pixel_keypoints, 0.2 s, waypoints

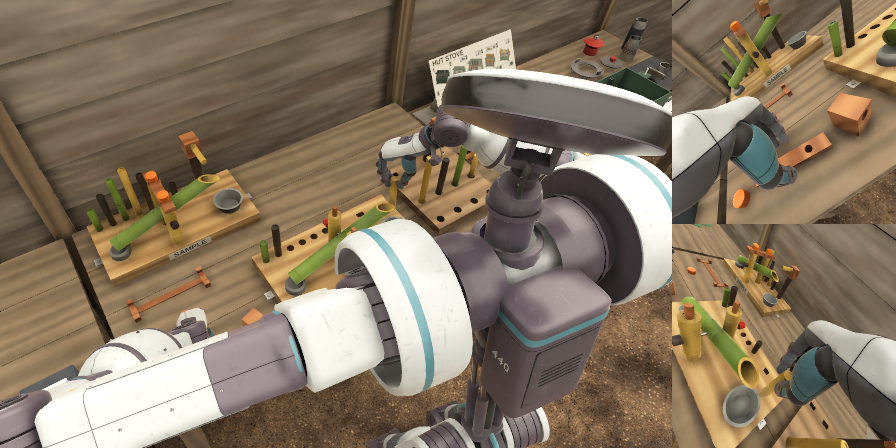R 160 -117 1398, -1 65 76, -89 -34 29, 12, tips 21 41 153, 30 73 155, 6 73 154. L -326 301 1264, -1 65 76, 45 68 -58, 46, tips 21 -24 154, 30 -91 155, 6 -91 155. Base. Camera 1985, 1 -65 -76

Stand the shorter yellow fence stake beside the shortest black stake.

R539385490539437492533434490t502513497i500489496m500497498 L358643500372694502364665499t500500499i500500500m500500500
